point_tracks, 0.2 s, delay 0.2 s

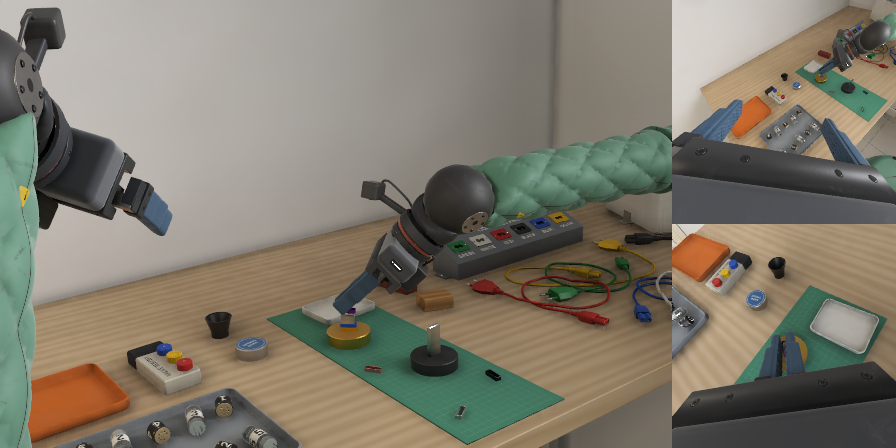R 12 104 1073, -68 65 33, 18 -29 94, 7. L -200 -21 657, 7 26 96, 95 29 -15, 110. Camera 467, -5 -96 -29
0: (407.7, 243.4, 1.033)
1: (342.3, 304.4, 1.061)
2: (345.7, 296.7, 1.086)
10: (27.1, 146.9, 0.541)
11: (163.7, 220.8, 0.647)
12: (21.5, 175.6, 0.666)

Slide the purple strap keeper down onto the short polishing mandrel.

0: (407.9, 250.9, 1.036)
1: (342.8, 311.5, 1.064)
2: (346.1, 303.9, 1.088)
10: (27.5, 146.8, 0.541)
11: (163.9, 220.8, 0.647)
12: (21.7, 175.4, 0.667)
